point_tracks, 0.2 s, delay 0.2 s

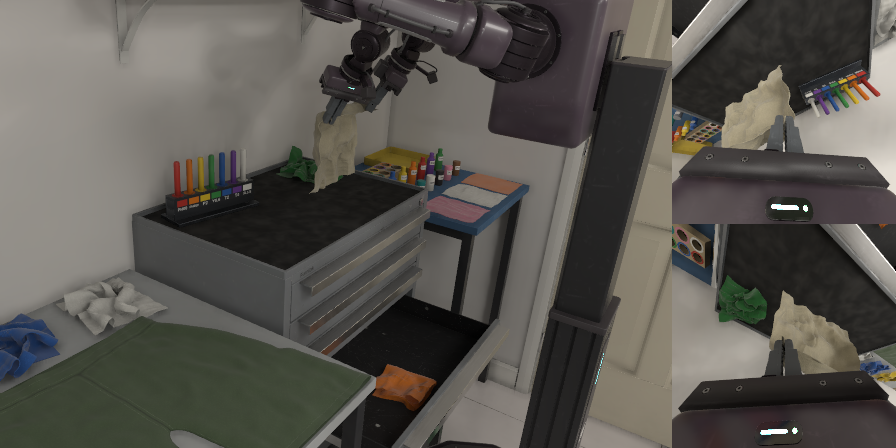R 87 -299 1550, -53 69 49, 4 60 -80, 3. L -15 -243 1402, -41 63 66, -89 -14 -43, 3. Base. Camera 1545, 7 -92 -39
0: (397.0, 66.0, 1.492)
1: (369.2, 102.9, 1.559)
2: (370.0, 106.8, 1.541)
10: (351.2, 75.3, 1.323)
11: (324.1, 115.5, 1.397)
12: (333.0, 117.6, 1.407)
base: (0.000, 0.000, 0.000)

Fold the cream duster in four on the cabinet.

0: (398.2, 65.7, 1.497)
1: (370.5, 102.7, 1.564)
2: (371.1, 106.2, 1.547)
10: (350.1, 75.6, 1.318)
11: (322.8, 115.9, 1.392)
12: (331.9, 118.1, 1.402)
